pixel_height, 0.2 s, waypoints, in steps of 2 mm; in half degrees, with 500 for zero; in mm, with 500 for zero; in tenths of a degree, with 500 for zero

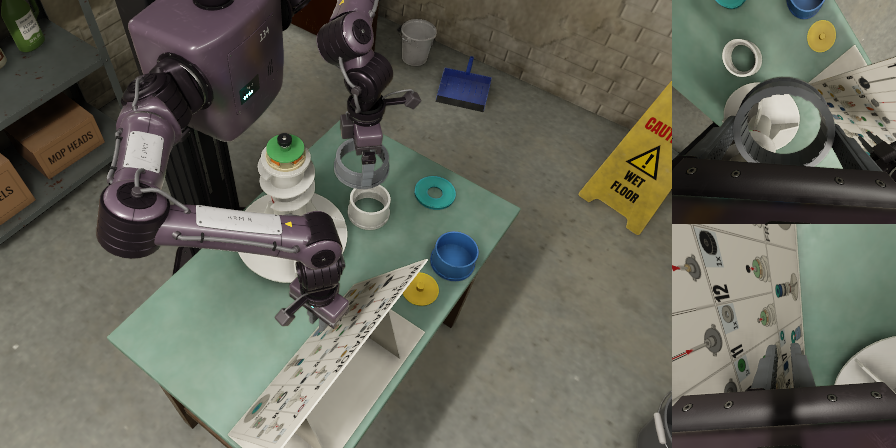R -11 1043 497, 0 100 0, -78 0 62, 15. L 72 840 757, 1 100 0, 13 0 -99, 105. Base. Camera 1915, 2 82 58, 100 -2 0

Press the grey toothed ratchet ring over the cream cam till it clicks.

R318320436 L339140557500500500491
